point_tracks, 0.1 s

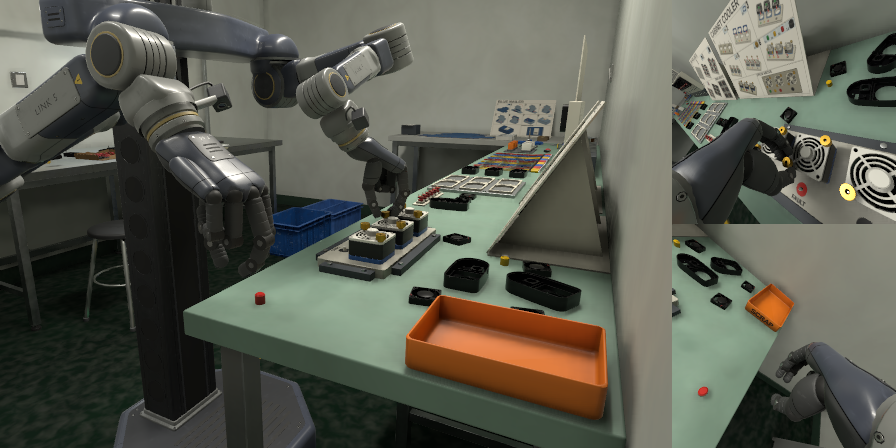R -110 37 510, -1 96 26, 88 13 -45, 24, tips 15 28 125, 24 66 126, 7 66 126, -10 40 66, -21 39 59. L 90 -26 862, 1 97 26, -94 9 -33, 17, tips 15 -31 124, 24 -63 125, 6 -63 125, -9 -40 66, -22 -39 60. Base. Camera 267, 0 -97 -26
0: (229.1, 146.3, 0.479)
1: (219.0, 253.8, 0.520)
2: (250.4, 260.4, 0.500)
3: (0.015, 0.028, 0.125)
4: (0.024, 0.066, 0.126)
5: (0.007, 0.066, 0.126)
6: (-0.010, 0.040, 0.066)
7: (-0.021, 0.039, 0.059)
10: (385.0, 143.3, 0.832)
11: (374.6, 209.8, 0.856)
12: (392.6, 208.2, 0.868)
13: (0.015, -0.031, 0.124)
14: (0.024, -0.063, 0.125)
15: (0.006, -0.063, 0.125)
16: (-0.009, -0.040, 0.066)
17: (-0.022, -0.039, 0.060)
base: (0.000, 0.000, 0.000)

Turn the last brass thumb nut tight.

0: (229.2, 145.9, 0.479)
1: (219.0, 253.3, 0.520)
2: (250.6, 260.0, 0.501)
3: (0.014, 0.027, 0.125)
10: (384.8, 143.4, 0.831)
11: (375.4, 209.8, 0.857)
12: (391.2, 208.3, 0.868)
13: (0.015, -0.035, 0.124)
14: (0.024, -0.059, 0.125)
15: (0.006, -0.059, 0.125)
